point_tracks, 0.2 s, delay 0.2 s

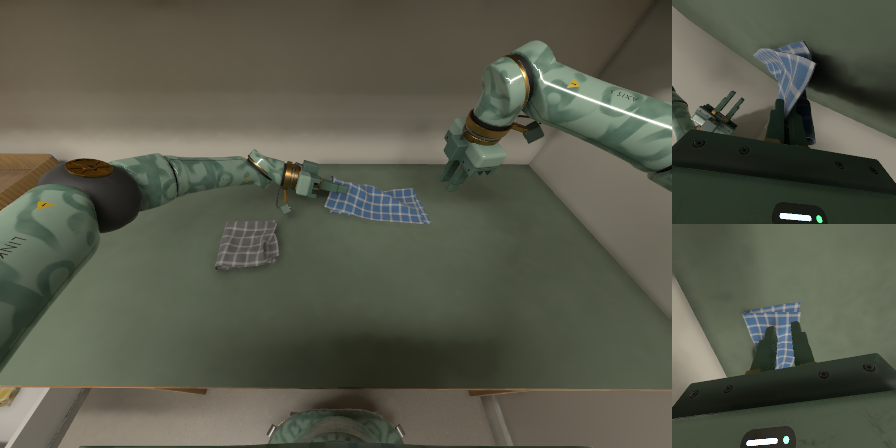R 253 -95 500, -3 53 85, 16 84 -52, 20. L 17 -93 589, 94 17 29, -19 -46 87, 3. Base. Head 0 50. Camera 1252, 0 -64 -77
0: (479.2, 133.8, 0.398)
1: (444.5, 174.0, 0.510)
2: (452.1, 187.3, 0.489)
10: (296.3, 177.0, 0.554)
11: (340.7, 186.1, 0.599)
12: (342.5, 188.9, 0.579)
base: (0.000, 0.000, 0.000)
head: (0.000, 0.874)

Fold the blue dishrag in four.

0: (479.2, 133.9, 0.398)
1: (444.6, 174.1, 0.510)
2: (452.1, 187.3, 0.489)
10: (294.3, 177.5, 0.530)
11: (339.2, 187.8, 0.583)
12: (341.9, 188.7, 0.564)
